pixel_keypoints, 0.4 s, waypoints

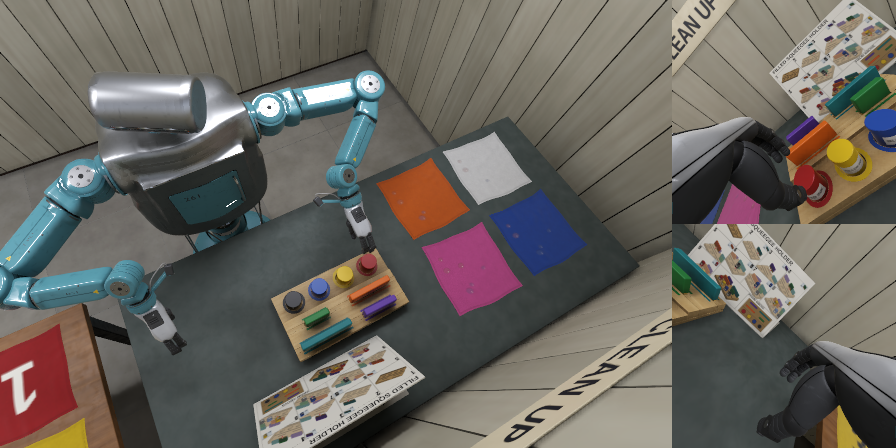R -427 285 991, -5 42 91, 48 81 -34, 65, tips 15 7 125, 21 86 125, 4 87 125. L 72 58 1143, 7 60 80, -54 -65 53, 47, tips 15 -16 124, 21 -78 125, 4 -78 125. Base. Camera 2016, 6 -42 -91

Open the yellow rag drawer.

R327644501338633503350680500t500501500i500500500m500501500 L521488499517516496527535499t500501500i500500500m500500500 B500500500
